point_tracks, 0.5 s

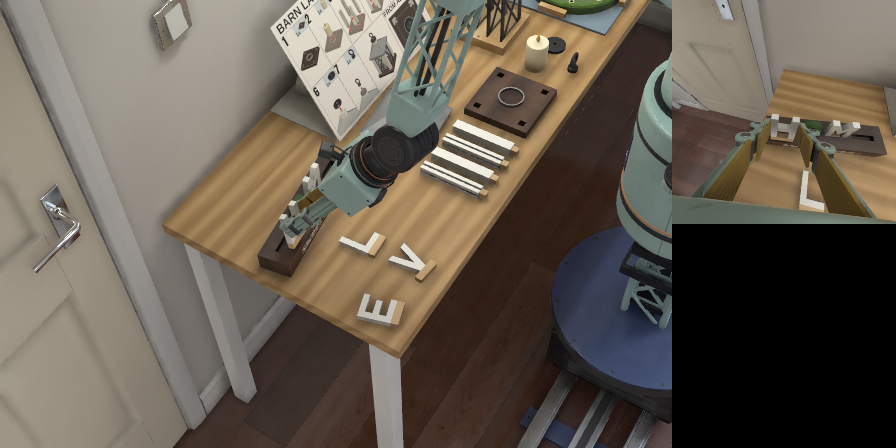R -69 -16 1815, -54 36 76, 42 -67 61, 51. Base. Camera 2334, -7 -61 -79
0: (332.9, 190.5, 1.724)
1: (290.8, 227.1, 1.794)
2: (307.1, 202.5, 1.837)
base: (0.000, 0.000, 0.000)

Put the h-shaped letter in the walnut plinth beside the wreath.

0: (329.4, 208.4, 1.728)
1: (281.5, 232.0, 1.801)
2: (296.5, 207.0, 1.835)
